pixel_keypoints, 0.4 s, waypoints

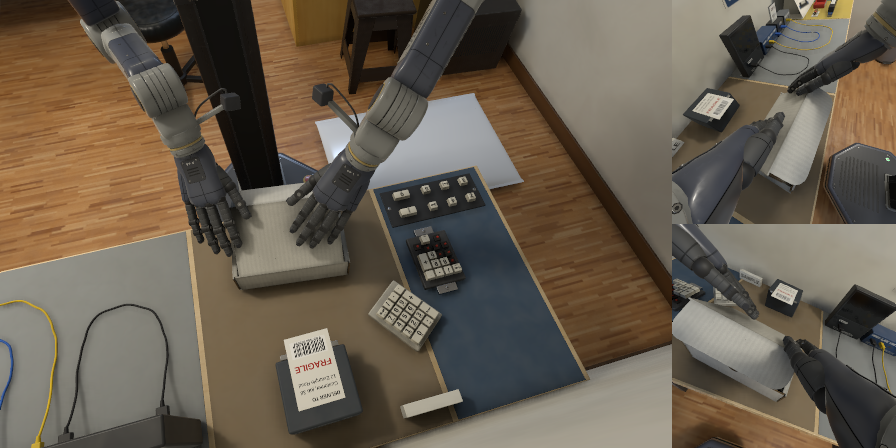R -198 -44 778, 21 31 93, 18 92 -35, 30, tips 56 103 74, 26 143 97, 4 153 102, -17 145 98, -40 123 85. L -21 -62 751, -16 5 99, 53 -84 13, 28, tips 56 -104 74, 26 -141 101, 4 -153 102, -18 -145 97, -40 -123 85. Base. Camera 768, 2 -47 -88

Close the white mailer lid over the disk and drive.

R365426495394451496397481498t500500500i500499502m500500500r500500500l500501499 L492438522494439519480466522t500500501i500497496m500500500r500501501 B500500500
